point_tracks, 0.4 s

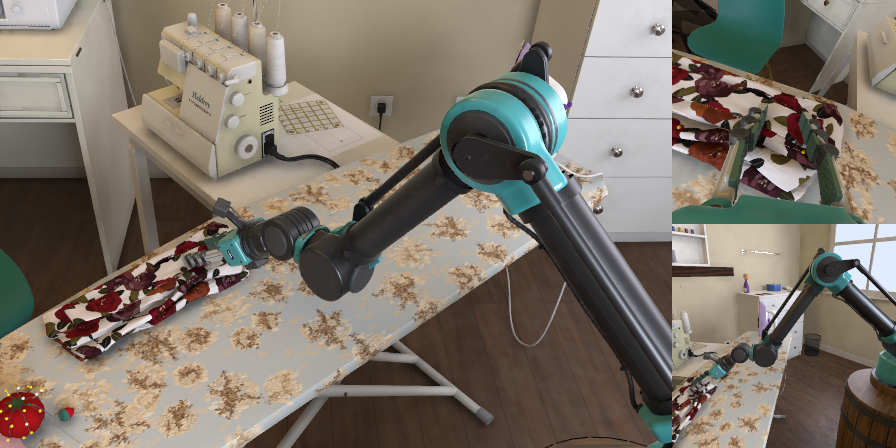R -249 49 1332, -70 13 71, 57 -49 66, 50. Camera 912, 4 -78 -62
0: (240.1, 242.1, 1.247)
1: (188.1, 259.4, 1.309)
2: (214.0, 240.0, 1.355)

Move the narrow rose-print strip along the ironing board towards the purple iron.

0: (240.5, 243.3, 1.249)
1: (194.2, 256.5, 1.321)
2: (209.1, 245.4, 1.347)
